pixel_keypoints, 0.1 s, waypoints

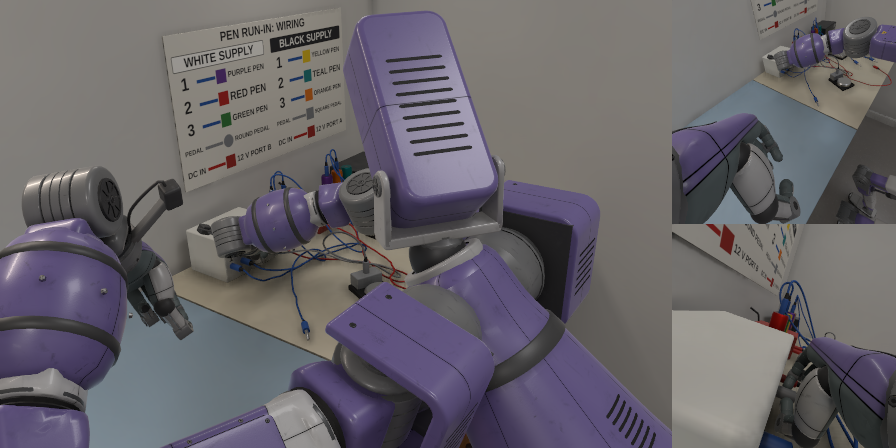R -154 68 1447, 2 61 79, 56 -66 49, 4, tips 14 34 105, 18 59 108, 7 46 62, -11 44 55. L -175 126 747, 47 84 27, 32 12 -94, 15, tips 17 -26 107, 17 -68 108, 6 -44 74, -10 -40 66. Base. Camera 1456, -5 -92 -40

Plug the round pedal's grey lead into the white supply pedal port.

R426494499428549498436536500t500498500i500501499m500500499r500500500 L296532501353664504350653498t500500500i500500500m500500500r500500500 B499500500
